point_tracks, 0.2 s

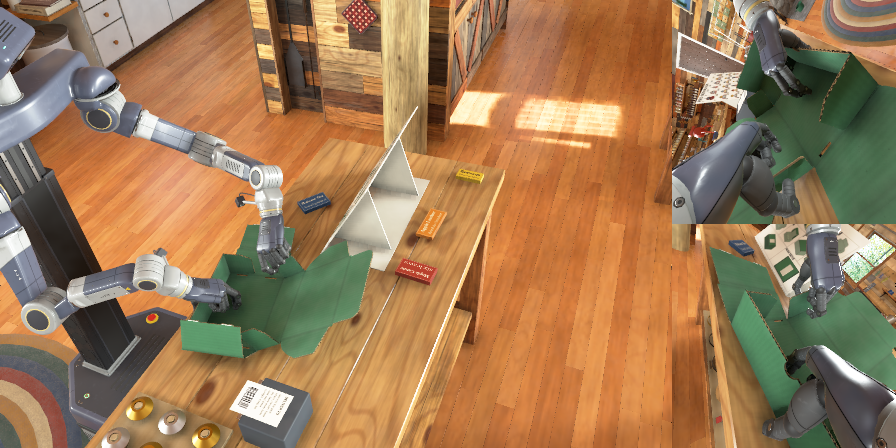R -307 222 1535, 12 74 66, 93 -31 18, 77, tips 15 0 124, 23 93 126, 7 91 124, -10 40 66, -22 39 59. L -142 110 1572, 44 75 49, 34 -64 68, 26, tips 16 -19 107, 16 -75 108, 6 -44 74, -10 -40 66, -22 -39 60. Base. Camera 1169, -9 -75 -66
0: (204.6, 276.9, 1.456)
1: (198.7, 314.7, 1.527)
2: (234.9, 302.1, 1.544)
3: (0.015, 0.000, 0.124)
4: (0.023, 0.093, 0.126)
5: (0.007, 0.091, 0.124)
6: (-0.010, 0.040, 0.066)
7: (-0.022, 0.039, 0.059)
10: (258.6, 230.6, 1.514)
11: (284.9, 258.4, 1.588)
12: (277.9, 270.3, 1.557)
13: (0.016, -0.019, 0.107)
14: (0.016, -0.075, 0.108)
15: (0.006, -0.044, 0.074)
16: (-0.010, -0.040, 0.066)
17: (-0.022, -0.039, 0.060)
base: (0.000, 0.000, 0.000)

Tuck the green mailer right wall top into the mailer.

0: (208.0, 281.7, 1.469)
1: (198.3, 318.9, 1.537)
2: (235.9, 307.5, 1.559)
3: (0.014, 0.001, 0.124)
4: (0.024, 0.093, 0.126)
5: (0.005, 0.098, 0.127)
6: (-0.010, 0.040, 0.067)
7: (-0.021, 0.039, 0.060)
10: (259.5, 231.1, 1.514)
11: (285.7, 258.9, 1.588)
12: (278.6, 270.9, 1.556)
13: (0.016, -0.018, 0.107)
15: (0.007, -0.044, 0.075)
